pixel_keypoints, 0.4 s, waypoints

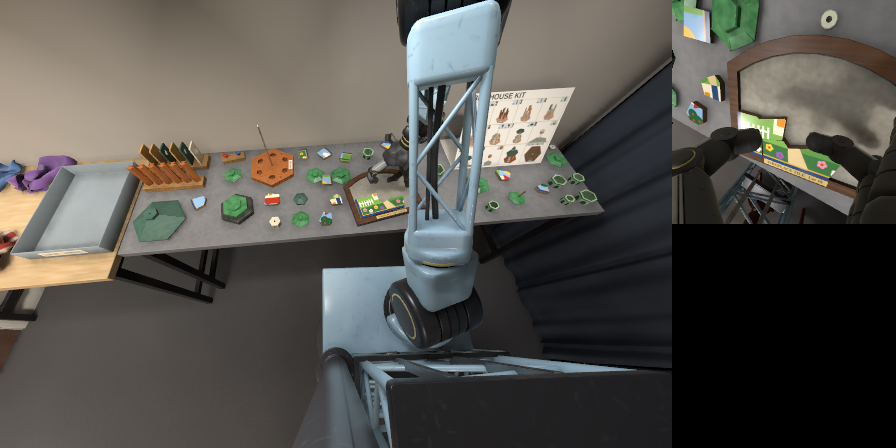R 182 -170 893, -32 54 78, 88 -12 45, 48, tips 0 -37 158, 30 124 157, 0 35 160, -30 117 164. Base. Head -2 63. Camera 803, 0 -45 -89

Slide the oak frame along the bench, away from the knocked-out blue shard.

R559404512539438514550438507t500500500i500500500m500500500r500506495 B500500500 E501500
